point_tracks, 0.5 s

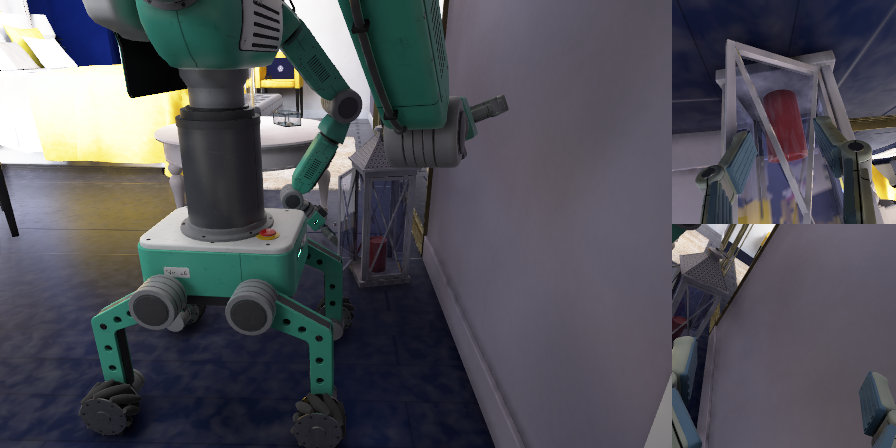R 179 -154 637, 39 -27 88, 85 -26 -46, 116. L -6 50 1472, 64 63 44, -27 -35 90, 50. Base. Camera 741, 1 -93 -37
0: (440.0, 126.3, 0.531)
1: (411.6, 137.0, 0.668)
2: (500.2, 103.2, 0.606)
10: (310.4, 215.3, 1.419)
11: (330.6, 233.6, 1.504)
12: (336.0, 241.3, 1.441)
base: (0.000, 0.000, 0.000)

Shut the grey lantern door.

0: (440.0, 126.3, 0.531)
1: (411.6, 137.0, 0.668)
2: (500.1, 103.0, 0.606)
10: (325.8, 217.7, 1.400)
11: (344.6, 235.6, 1.488)
12: (351.7, 243.5, 1.426)
